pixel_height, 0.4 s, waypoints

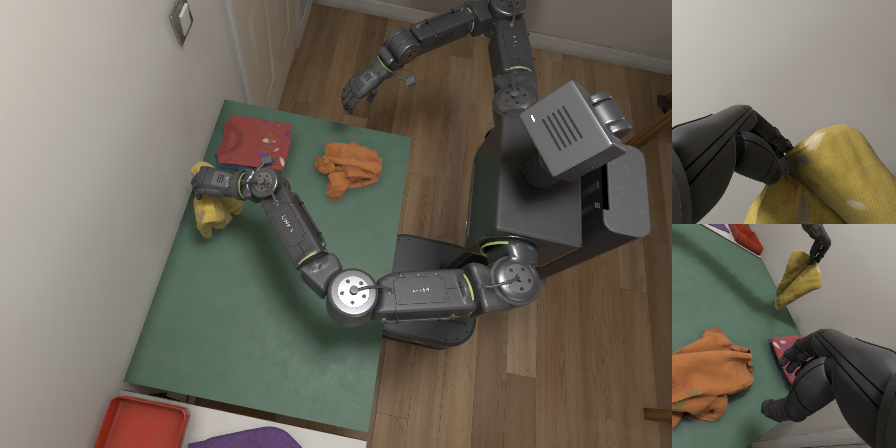R 129 952 718, -8 100 -4, -87 -9 -48, 44, tips 13 11 104, 18 67 105, 3 67 105, -10 68 102, -23 70 91. L -255 889 430, -52 85 11, 83 53 -17, 0, tips 12 -31 104, 18 -44 106, 3 -42 107, -11 -38 103, -23 -40 92. Base. Camera 1155, 6 93 36, 100 -7 0

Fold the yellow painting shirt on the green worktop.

R355108203500501500501t500499500i500500500m500500500r500500500l500501500 L210188249500500502500t506465480i498523488m502514492r500500500l500499500 B500500500
